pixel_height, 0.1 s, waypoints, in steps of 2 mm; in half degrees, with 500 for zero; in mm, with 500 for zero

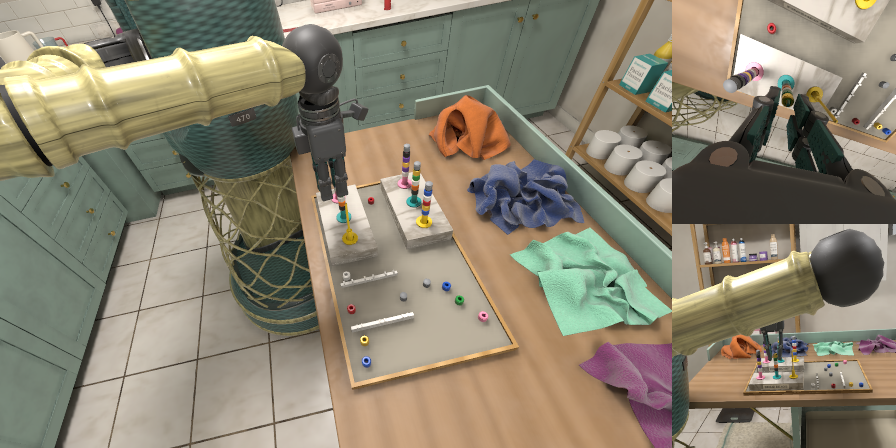R -55 426 477, 0 100 0, 26 -1 -97, 21. Camera 1383, -8 75 66, 99 11 0

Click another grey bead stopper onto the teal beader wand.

R331181482
